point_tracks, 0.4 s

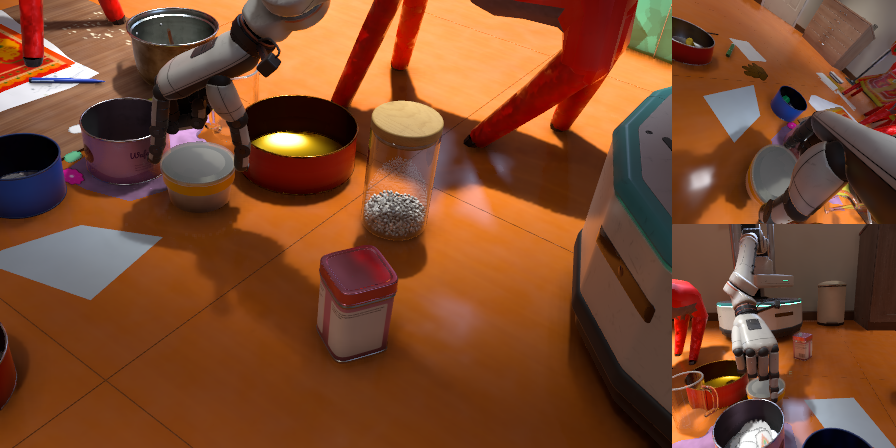R -206 -102 1148, -7 79 61, -99 -10 2, 75, tips 21 1 177, 21 130 181, 9 64 91, -14 60 81, -30 58 74. Camera 713, 7 -79 -61
0: (191.7, 81.1, 1.074)
1: (227.4, 157.3, 1.147)
2: (163.8, 151.0, 1.149)
3: (0.021, 0.001, 0.177)
4: (0.021, 0.130, 0.181)
5: (0.009, 0.064, 0.091)
6: (-0.014, 0.060, 0.081)
7: (-0.030, 0.058, 0.074)

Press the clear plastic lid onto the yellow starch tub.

0: (191.6, 80.7, 1.074)
1: (227.7, 156.9, 1.147)
2: (163.2, 150.5, 1.149)
3: (0.021, 0.000, 0.177)
4: (0.021, 0.132, 0.181)
6: (-0.015, 0.060, 0.082)
7: (-0.030, 0.058, 0.075)
